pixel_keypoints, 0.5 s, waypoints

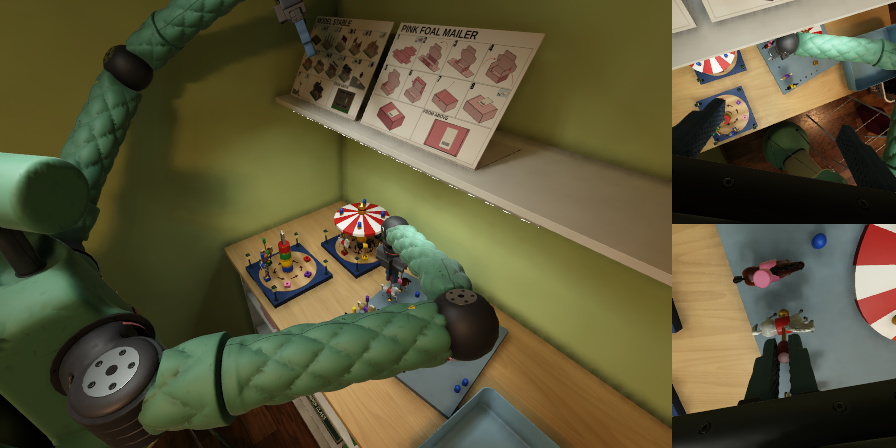R 192 187 1183, 4 81 58, 71 38 -59, 11. L -61 -420 830, 36 82 43, 5 45 -89, 110. Base. Camera 968, -4 -82 -58

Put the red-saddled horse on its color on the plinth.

R556533492552571490557575495 L453159500 B500500500
